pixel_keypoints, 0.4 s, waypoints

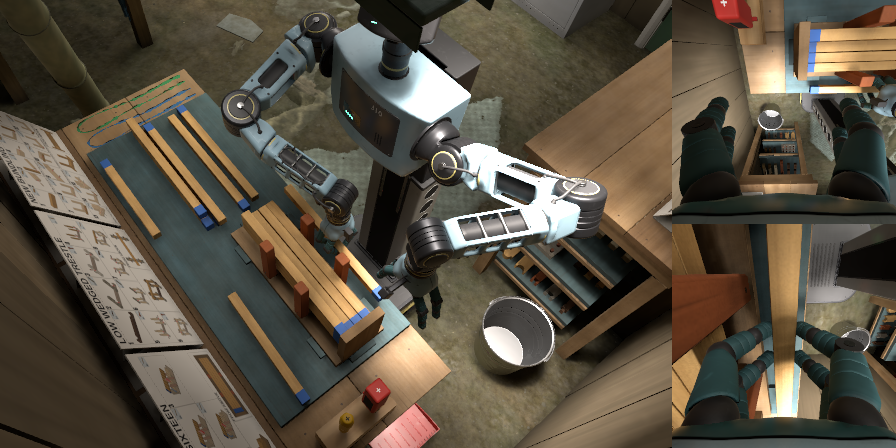R -1 48 1494, -5 50 87, 78 -52 34, 19, tips 19 -17 130, 19 18 131, -19 17 131, -19 -18 131. L 146 141 1130, -5 50 87, -60 -71 37, 112, tips 19 66 131, 19 -66 131, -19 -66 131, -19 66 131. Base. Camera 1414, 5 -49 -87

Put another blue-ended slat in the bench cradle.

R504443398497488407504480404t500510496i500485494m500484494r500514495 L581564500i500500500m500500500r500500500 B500500500
